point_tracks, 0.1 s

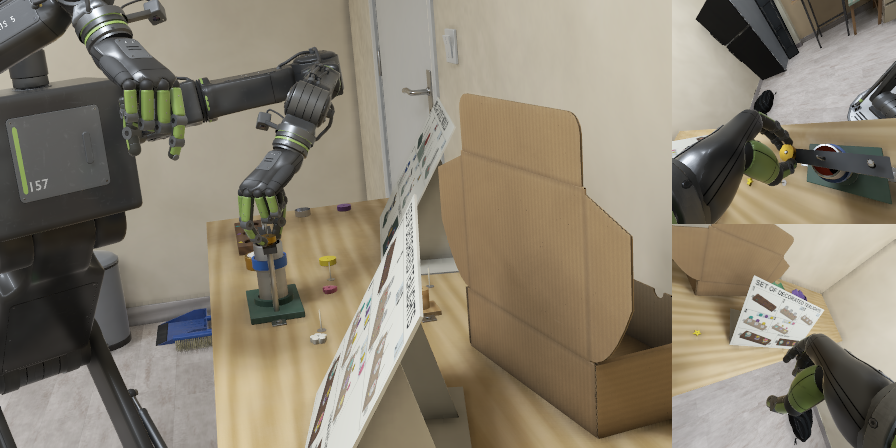R -228 -97 1143, 1 98 20, 78 11 -62, 39, tips 15 10 125, 15 83 125, 6 44 74, -10 41 66, -22 39 59. L -111 17 1481, 11 96 24, 74 -25 63, 19, tips 16 -29 124, 24 -63 126, 5 -63 125, -10 -43 56, -22 -41 51. Base. Camera 525, -10 -96 -25
0: (148.0, 48.5, 1.119)
1: (138.1, 144.5, 1.161)
2: (168.8, 147.4, 1.125)
3: (0.015, 0.010, 0.125)
4: (0.015, 0.083, 0.125)
5: (0.006, 0.044, 0.074)
6: (-0.010, 0.041, 0.066)
7: (-0.022, 0.039, 0.059)
10: (256.6, 161.2, 1.452)
11: (275.7, 230.6, 1.493)
12: (257.0, 236.7, 1.469)
13: (0.016, -0.029, 0.124)
14: (0.024, -0.063, 0.126)
15: (0.005, -0.063, 0.125)
16: (-0.010, -0.043, 0.056)
17: (-0.022, -0.041, 0.051)
base: (0.000, 0.000, 0.000)

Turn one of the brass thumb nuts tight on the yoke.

0: (148.2, 48.1, 1.119)
1: (138.3, 144.2, 1.161)
2: (169.1, 147.1, 1.125)
4: (0.015, 0.084, 0.125)
7: (-0.021, 0.039, 0.059)
10: (257.5, 161.2, 1.452)
11: (274.4, 232.2, 1.485)
12: (259.8, 234.8, 1.479)
13: (0.014, -0.044, 0.119)
14: (0.022, -0.049, 0.122)
15: (0.005, -0.053, 0.120)
17: (-0.021, -0.041, 0.051)
